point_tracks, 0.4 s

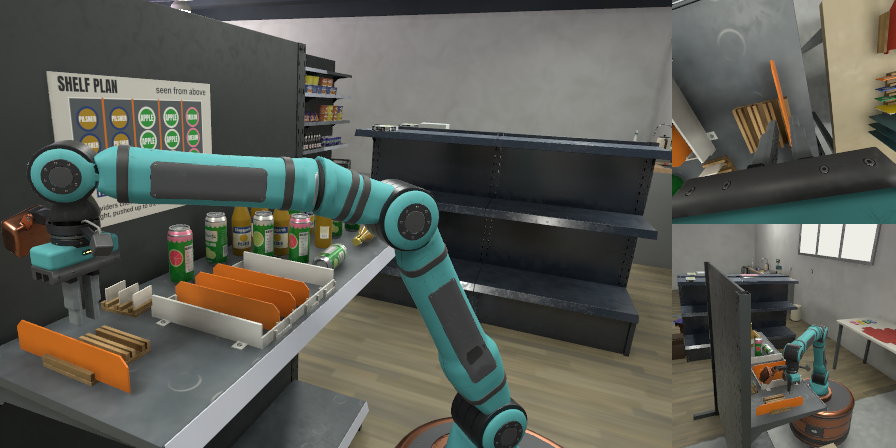R -393 140 701, -4 96 26, -42 22 -88, 16. Base. Camera 460, 4 -96 -26
0: (74.8, 239.6, 0.669)
1: (94.0, 308.3, 0.717)
2: (72.7, 317.7, 0.685)
base: (0.000, 0.000, 0.000)

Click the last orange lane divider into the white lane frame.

0: (57.6, 267.3, 0.703)
1: (77.0, 331.2, 0.751)
2: (55.9, 341.1, 0.719)
